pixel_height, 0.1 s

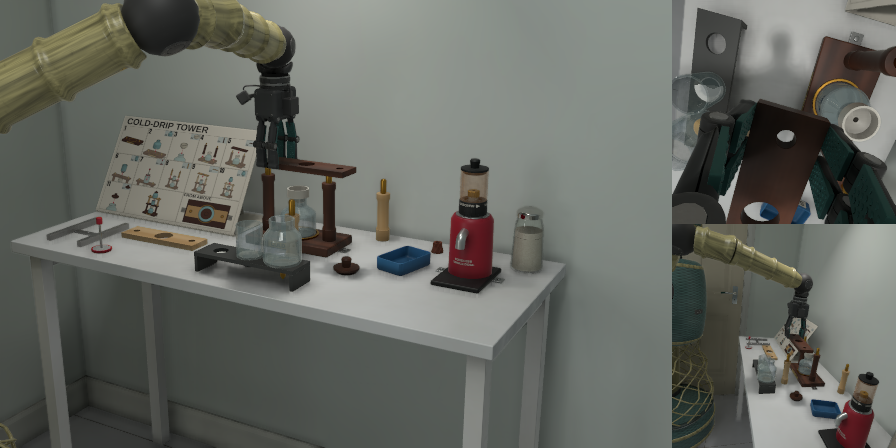R -125 407 1790, 1 100 -1, 52 0 85, 56. Camera 631, 0 30 96, 100 0 0

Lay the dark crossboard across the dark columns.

R260147236500498500490
